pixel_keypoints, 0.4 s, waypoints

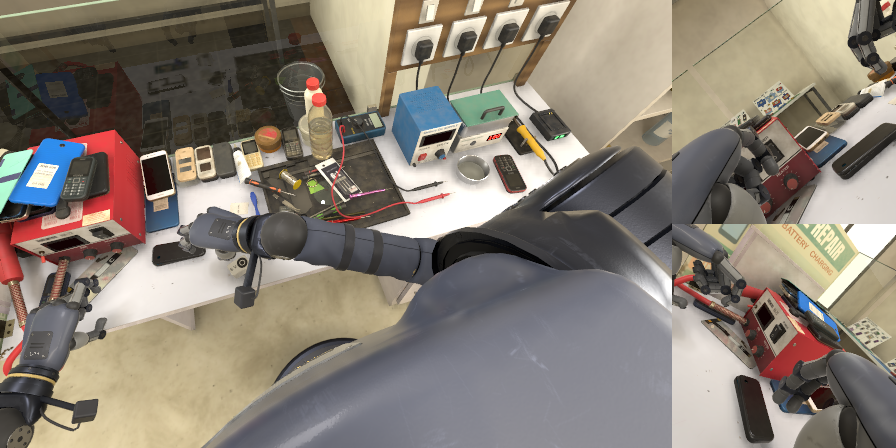R -249 51 613, -39 32 86, -88 -40 -25, 40, tips 15 19 124, 24 74 125, 6 75 125, -10 40 66, -21 39 58. L -436 148 590, -1 -18 98, 1 98 18, 31, tips 16 -15 108, 16 -78 107, 6 -44 74, -10 -40 66, -22 -39 59. Base. Head -35 62. Camera 662, 0 -46 -89

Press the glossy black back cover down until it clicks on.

R415533492409559490381539476t500500500i500500500m500500500r500500500l500500501 L210667501269637502266595500t500500500i500500500m500500500r500500499l500500499 B500500500
